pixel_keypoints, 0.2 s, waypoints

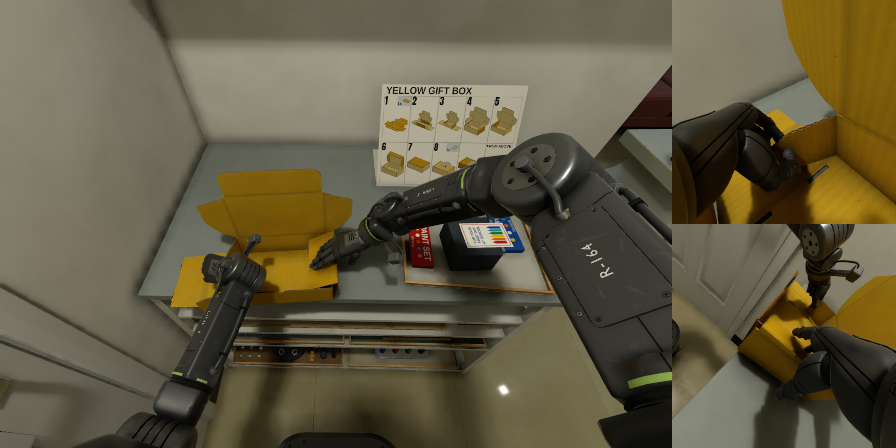R 23 102 735, -1 63 78, -100 2 -3, 77, tips 1 26 106, 22 112 90, 14 120 94, -11 106 95, -27 96 80. L -275 102 769, -1 19 98, 98 19 -3, 0, tips 18 -30 90, 17 -42 91, 6 -38 53, -9 -36 47, -18 -35 42. Base. Camera 1455, 0 -63 -78

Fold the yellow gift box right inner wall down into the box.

R508517499524561498488562500t499500500i499503497m502498501r500491505l500499500 L372555507397562505386559506t500484492i503515487m500500500r500501500l501501501 B500500500
